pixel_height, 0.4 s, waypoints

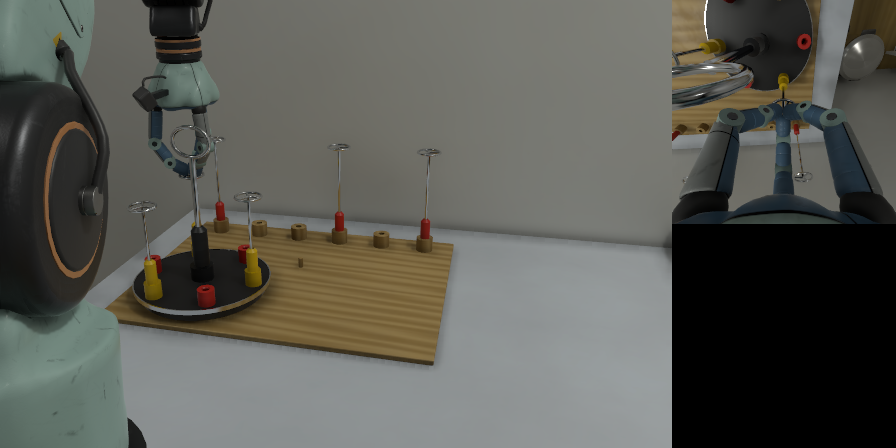R -209 257 845, 0 100 1, -68 -1 74, 1, tips 0 -11 144, 8 3 142, -6 3 142. Base. Camera 423, 0 38 93, 100 1 0

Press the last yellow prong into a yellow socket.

R191176152499500500499t500509495i491496496m509496496 B500500500
